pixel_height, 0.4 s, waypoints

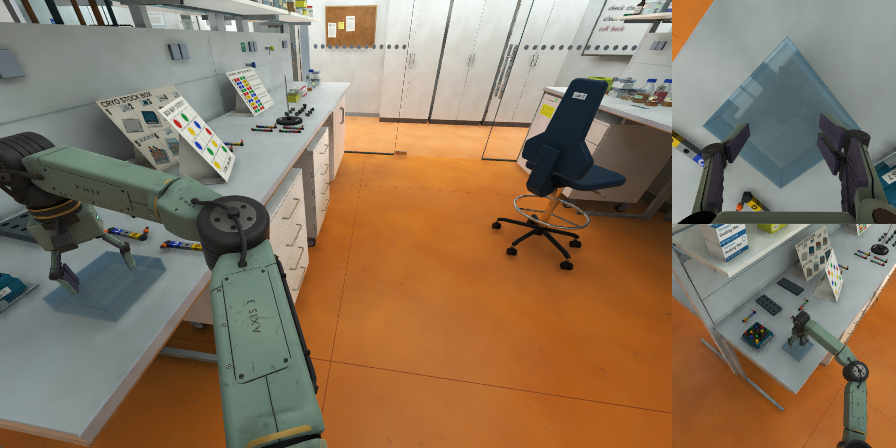R -486 400 395, 0 100 0, -80 0 -60, 85. Base. Camera 453, 0 57 82, 100 0 0

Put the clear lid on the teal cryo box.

R106273050500500500500 B500500500
